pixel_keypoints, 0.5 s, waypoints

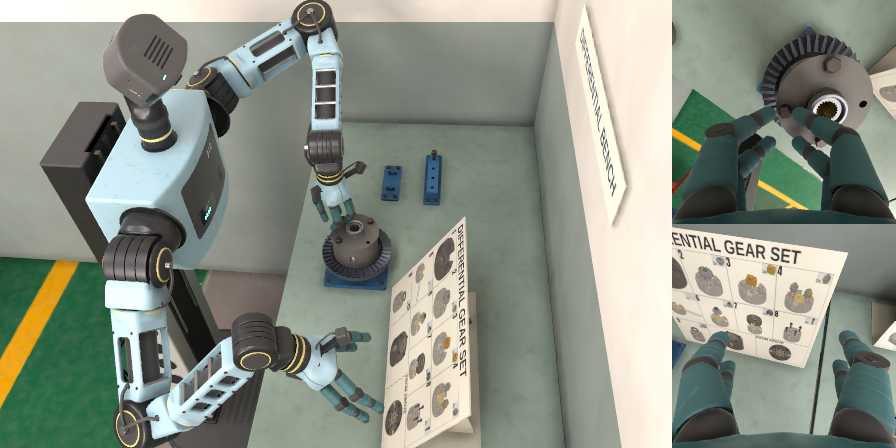R 46 255 1057, 76 36 54, 12 74 -66, 112, tips 18 -66 131, 19 65 131, -19 65 132, -19 -66 131. L 0 -14 1454, 9 66 75, 56 59 -58, 17, tips 18 16 131, 19 -17 131, -19 -17 131, -19 17 131. Base. Camera 1223, -8 -66 -75

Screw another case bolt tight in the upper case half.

R470698500520676499532776502t500500500i500500500m500500500r500501500 L496442501504497506497494497t500493499i500507498m500505499r500494499 B500500500
